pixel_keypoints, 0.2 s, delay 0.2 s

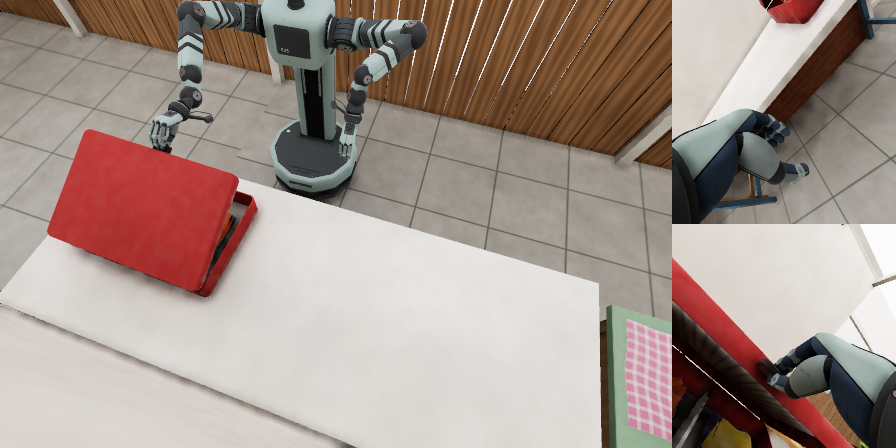R -534 -239 1085, -27 95 12, -21 7 -98, 5, tips 13 28 105, 17 44 106, 4 45 105, -11 45 102. L 34 -282 1343, 0 48 88, 27 -84 47, 44, tips 13 -11 104, 18 -68 105, 3 -68 105, -10 -68 102. Base. Camera 1082, 0 -48 -87

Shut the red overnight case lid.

R346336550338390535334388544t506532483i500483493m500496498r500498499 L509355500510380498506396502t500500500i500499500m500500500 B500500500
